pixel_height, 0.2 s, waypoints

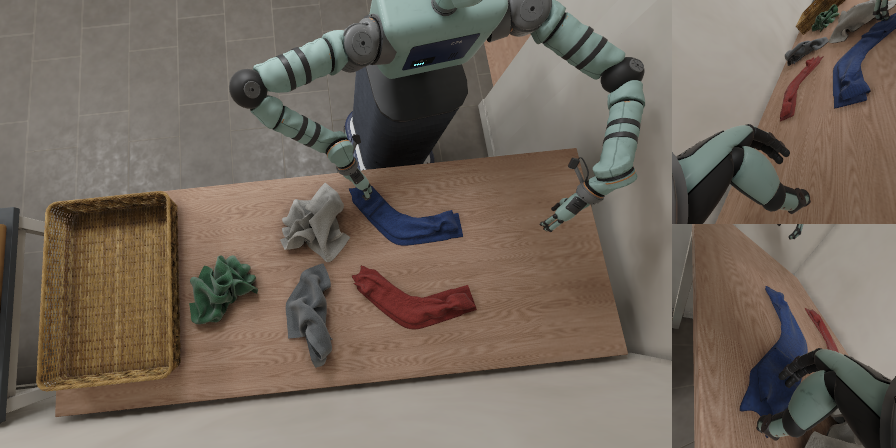R 64 1154 352, 0 100 0, 65 0 -76, 49, tips 13 8 104, 18 70 105, 3 70 106. L 603 1035 227, 0 100 0, 60 0 80, 46, tips 13 -10 105, 18 -69 106, 3 -69 106. Base. Camera 1186, -1 98 20, 100 1 0

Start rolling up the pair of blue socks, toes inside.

R359187029500500500501t500500500i500499500m500499500 L549214152500502500501t500500500i500500500m500500500 B500500500
